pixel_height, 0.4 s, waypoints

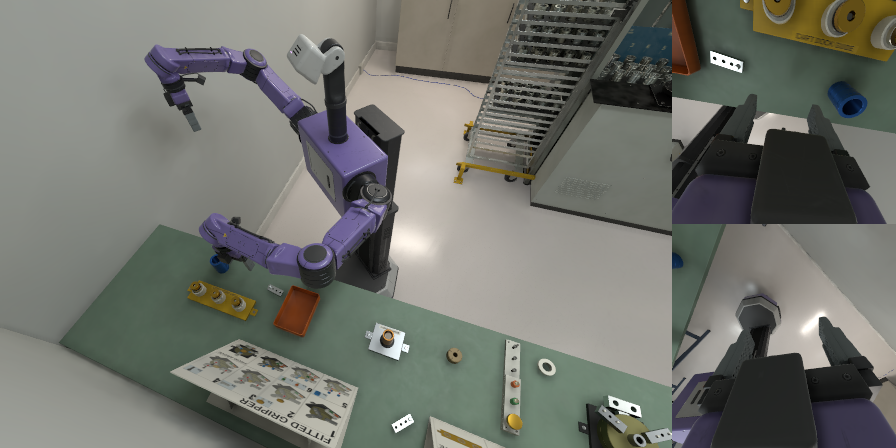R -567 632 945, 0 100 0, -49 0 87, 94. L -394 901 496, 1 100 0, -94 1 35, 74. Base. Camera 1021, -5 81 58, 100 7 0

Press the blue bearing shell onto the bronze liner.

R192119390 L210251116500508502500
